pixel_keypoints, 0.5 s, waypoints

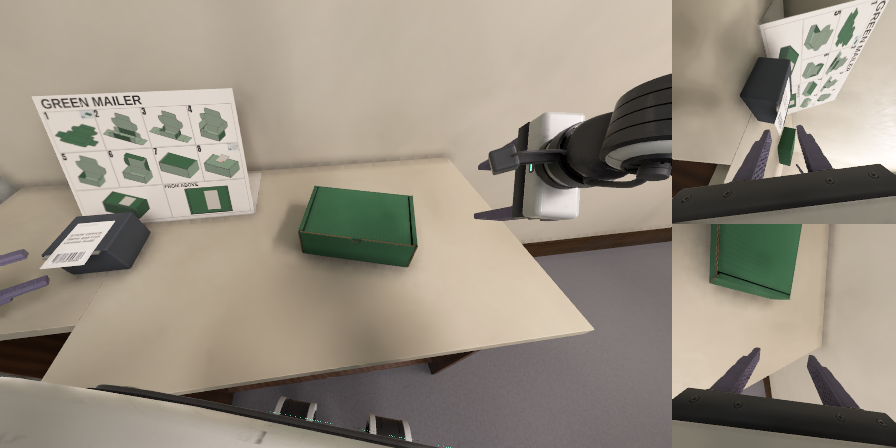R 288 -64 432, 11 5 99, 11 -99 4, 86. L -539 81 390, 70 -36 62, -4 -88 -47, 47. Base. Camera 438, 0 -67 -74

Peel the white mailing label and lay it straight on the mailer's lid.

R695424501 L119610559214548577221561521 B500500500
